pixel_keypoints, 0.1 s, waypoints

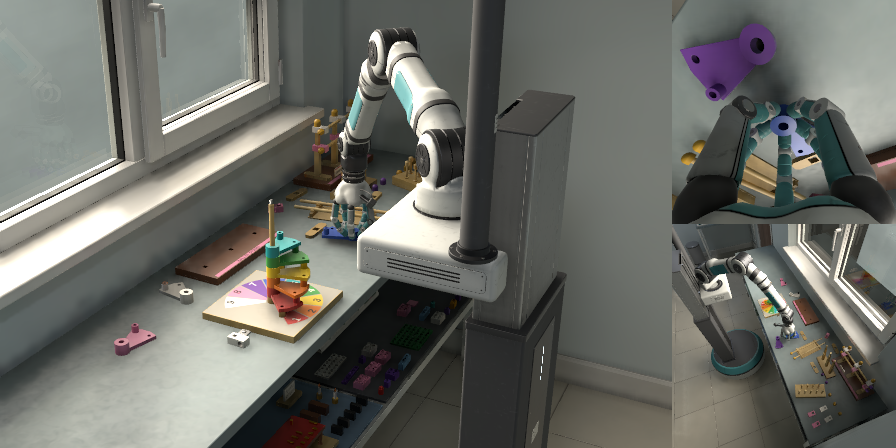R 46 19 2623, 0 91 41, -89 -19 41, 26, tips 0 -21 147, 19 -6 146, 12 17 147, -12 18 147, -20 -6 147. Base. Camera 1865, 0 -91 -41

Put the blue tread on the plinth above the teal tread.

R503419461508485462499480462t500509495i489504494m492489493r507489493l512504494 B500499500
